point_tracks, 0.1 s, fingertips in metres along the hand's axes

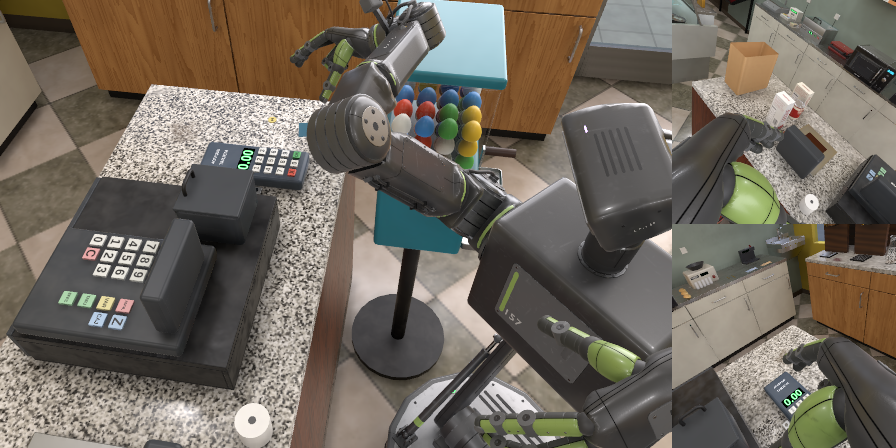R -45 -268 1030, -67 66 33, -44 -71 55, 96, tips 15 -12 123, 24 105 124, 6 106 125, -10 40 68, -22 38 65. L 168 137 510, -62 -6 78, 60 -68 42, 96, tips 15 12 123, 21 -106 124, 4 -106 125, -13 -107 122, -28 -104 102. Camera 1019, 0 -62 -78
0: (355.0, 24.6, 0.990)
1: (323.7, 94.7, 0.998)
2: (297.5, 58.4, 1.062)
3 thumb: (0.015, -0.012, 0.123)
4 index: (0.024, 0.105, 0.124)
5 middle: (0.006, 0.106, 0.125)
6 ring: (-0.010, 0.040, 0.068)
7 little: (-0.022, 0.038, 0.065)
10: (663.8, 418.5, 0.416)
11: (548.6, 325.6, 0.534)
12: (489.8, 428.1, 0.485)
13 thumb: (0.015, 0.012, 0.123)
14 index: (0.021, -0.106, 0.124)
15 middle: (0.004, -0.106, 0.125)
16 ring: (-0.013, -0.107, 0.122)
17 little: (-0.028, -0.104, 0.102)

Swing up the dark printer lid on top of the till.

0: (352.9, 25.8, 0.990)
1: (321.9, 96.1, 0.998)
2: (295.1, 59.2, 1.060)
3 thumb: (0.015, -0.006, 0.123)
4 index: (0.024, 0.097, 0.125)
5 middle: (0.006, 0.100, 0.125)
6 ring: (-0.010, 0.040, 0.066)
7 little: (-0.021, 0.039, 0.059)
10: (663.5, 418.5, 0.416)
11: (548.5, 325.6, 0.534)
12: (489.6, 428.0, 0.485)
